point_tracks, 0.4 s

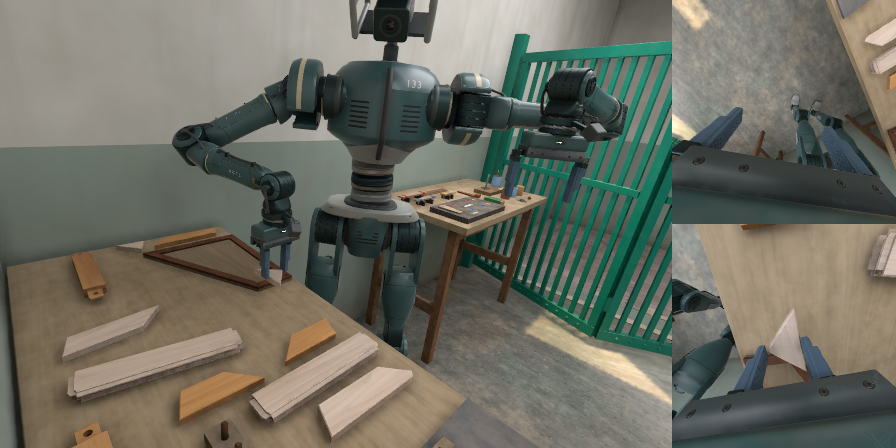R -149 110 835, -9 94 34, -66 20 -73, 47. L 421 -64 716, -9 93 35, -99 -11 5, 110. Base. Camera 487, 9 -93 -35
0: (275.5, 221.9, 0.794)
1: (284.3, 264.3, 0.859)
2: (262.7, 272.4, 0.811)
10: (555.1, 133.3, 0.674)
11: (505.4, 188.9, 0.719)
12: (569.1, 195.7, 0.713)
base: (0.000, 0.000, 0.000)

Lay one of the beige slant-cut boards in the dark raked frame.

0: (271.8, 215.4, 0.846)
1: (281.8, 258.3, 0.898)
2: (258.2, 260.2, 0.875)
10: (555.1, 133.3, 0.674)
11: (505.4, 189.0, 0.719)
12: (569.1, 195.7, 0.713)
